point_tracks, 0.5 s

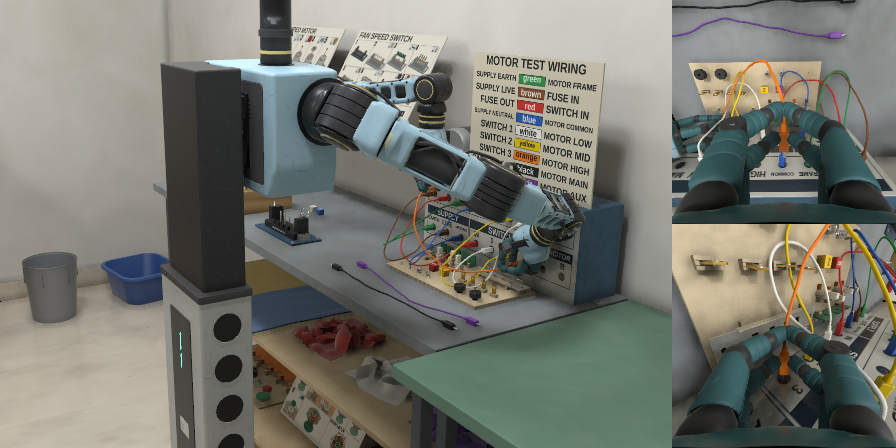R 390 91 1802, -31 50 81, -39 -84 38, 0, tips 18 -2 131, 19 7 132, -19 11 131, -19 -11 130. L 215 -90 1855, -1 96 27, -50 -24 83, 0, tips 19 3 131, 19 -6 132, -19 -10 131, -19 11 131. Base. Camera 1437, 1 -96 -27
0: (536.8, 237.6, 1.705)
1: (511.4, 267.6, 1.798)
2: (507.2, 259.9, 1.806)
3: (0.018, -0.002, 0.131)
4: (0.019, 0.007, 0.132)
5: (-0.019, 0.011, 0.131)
6: (-0.019, -0.011, 0.130)
10: (430.4, 132.1, 1.822)
11: (425.7, 182.9, 1.863)
12: (430.9, 184.7, 1.847)
13: (0.019, 0.003, 0.131)
14: (0.019, -0.006, 0.132)
15: (-0.019, -0.010, 0.131)
16: (-0.019, 0.011, 0.131)
base: (0.000, 0.000, 0.000)

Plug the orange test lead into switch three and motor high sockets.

0: (542.1, 236.2, 1.714)
1: (516.8, 266.4, 1.806)
2: (512.5, 258.6, 1.814)
3: (0.018, 0.024, 0.113)
4: (0.019, -0.032, 0.101)
5: (-0.019, -0.026, 0.104)
6: (-0.019, 0.026, 0.105)
10: (430.2, 132.0, 1.822)
11: (425.5, 182.8, 1.863)
12: (430.8, 184.6, 1.846)
13: (0.019, -0.023, 0.113)
14: (0.019, 0.033, 0.101)
15: (-0.019, 0.026, 0.105)
16: (-0.019, -0.026, 0.105)
base: (0.000, 0.000, -0.001)
